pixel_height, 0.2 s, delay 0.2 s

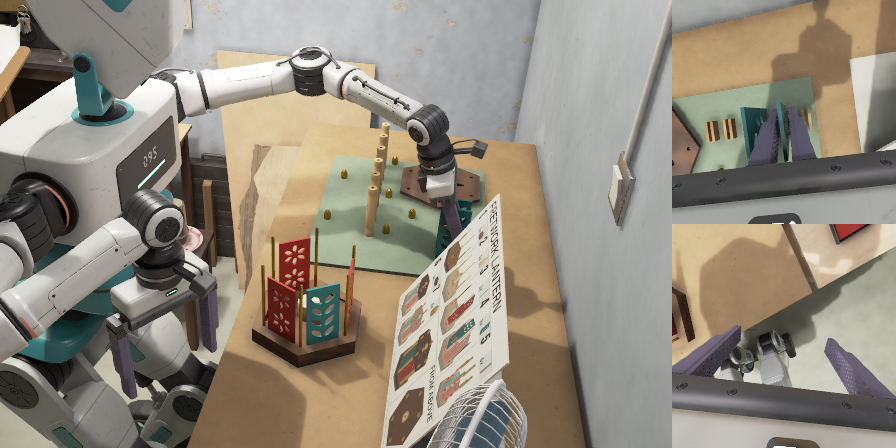R -211 800 795, 0 100 0, -71 0 -70, 128. L 283 865 1248, 34 94 1, -15 6 -99, 15. Base. Camera 948, 2 56 83, 100 -4 0

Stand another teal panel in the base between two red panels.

L457236075500500500500 B500500500
